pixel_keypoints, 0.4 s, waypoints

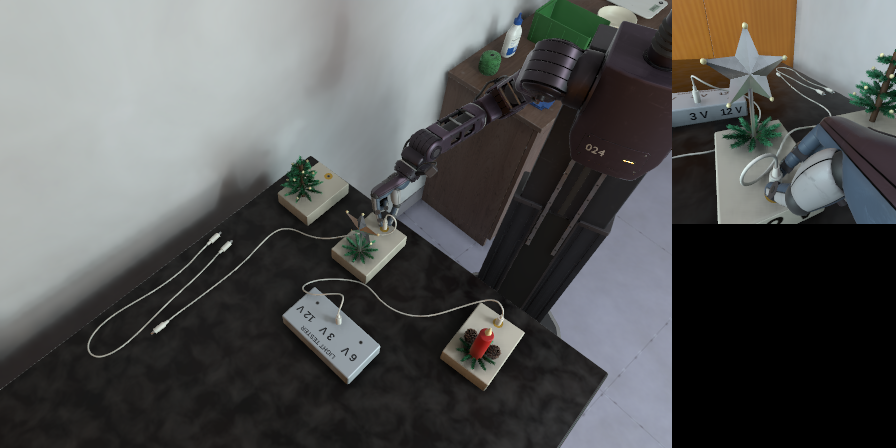R 117 -6 1234, 1 96 27, -99 4 -10, 0, tips 14 31 104, 13 49 107, 6 38 53, -9 36 47, -18 35 43. Base. Camera 2071, 0 -57 -82

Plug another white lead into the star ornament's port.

R548424502551496503546497503t500519492i504477490m500499501r501499501l500500500 B500500500
